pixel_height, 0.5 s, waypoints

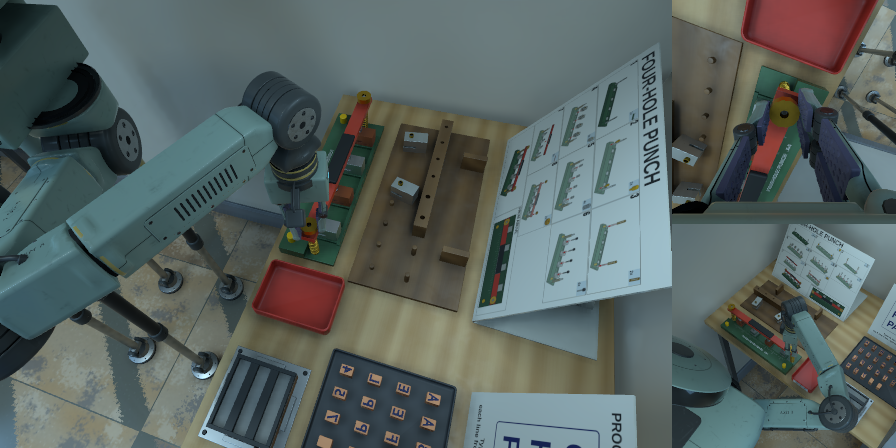R -84 575 358, 0 100 0, -100 0 -1, 28. Base. Camera 687, -6 85 52, 100 7 0

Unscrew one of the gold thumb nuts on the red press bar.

R308222112500370500481 B500500500
